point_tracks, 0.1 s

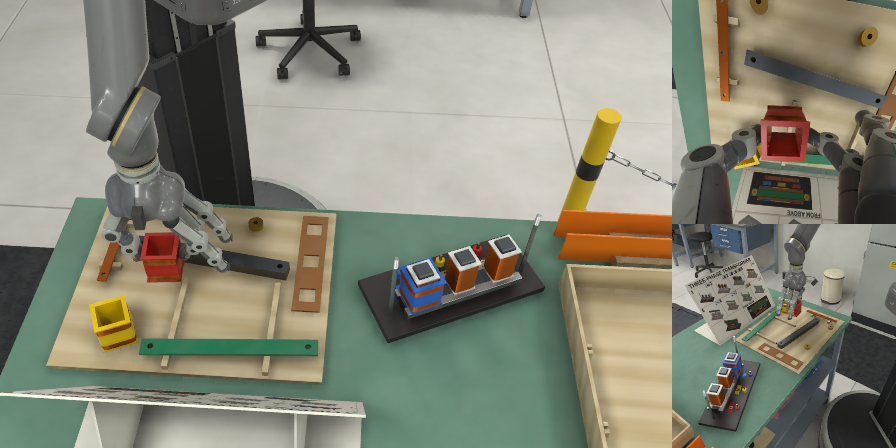R -281 41 1124, -1 67 74, 100 -2 3, 49, tips 0 -37 175, 30 100 173, 0 35 178, -30 99 175. Base. Camera 1795, 1 -66 -75
0: (145.7, 196.6, 1.035)
1: (138.4, 249.2, 1.123)
2: (181.6, 248.3, 1.125)
3: (0.000, -0.037, 0.175)
4: (0.030, 0.100, 0.173)
5: (0.000, 0.035, 0.178)
6: (-0.030, 0.099, 0.175)
base: (0.000, 0.000, 0.000)

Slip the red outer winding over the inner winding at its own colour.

0: (169.8, 180.6, 1.010)
1: (165.8, 234.1, 1.100)
2: (200.0, 235.0, 1.099)
3: (0.000, -0.006, 0.165)
4: (0.030, 0.094, 0.176)
5: (0.000, -0.011, 0.159)
6: (-0.030, 0.097, 0.176)
